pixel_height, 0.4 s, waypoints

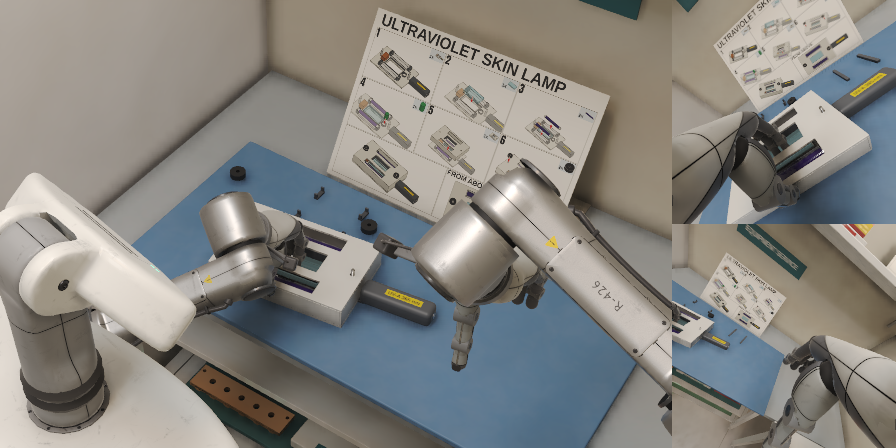R 184 947 820, 0 100 0, 60 0 80, 104, tips 9 -10 133, 25 112 135, 7 113 135, -11 113 131. L -58 1262 1185, 0 100 3, -42 3 -91, 49, tips 13 -18 134, 26 -83 135, 7 -83 136, -11 -47 60. Base. Camera 1315, 1 70 72, 100 -2 0

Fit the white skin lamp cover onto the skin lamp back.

R482321368 L280274052500500500511t499507500i500494500m500494500r500501502 B500500500
